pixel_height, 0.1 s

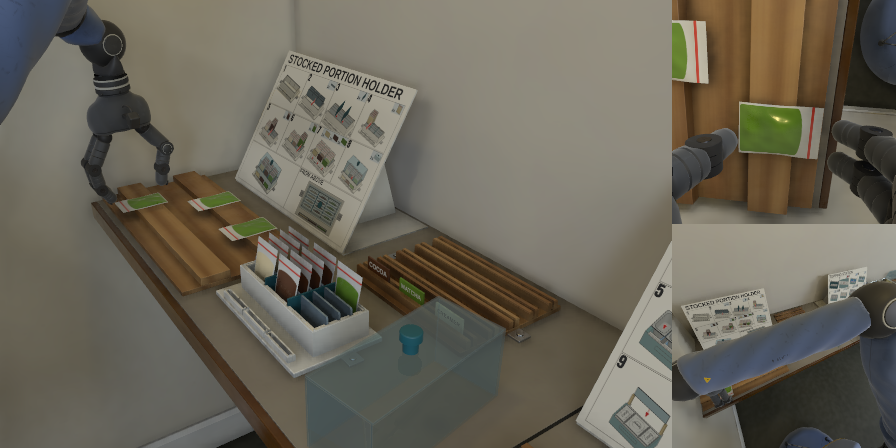R -389 458 1136, 5 100 3, -83 6 -55, 81, tips 0 -53 177, 15 51 178, -15 51 178. Base. Camera 518, 0 44 90, 100 1 0

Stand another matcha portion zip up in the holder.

R134186052500500500501t500500500i500500500m500500500 B500500500
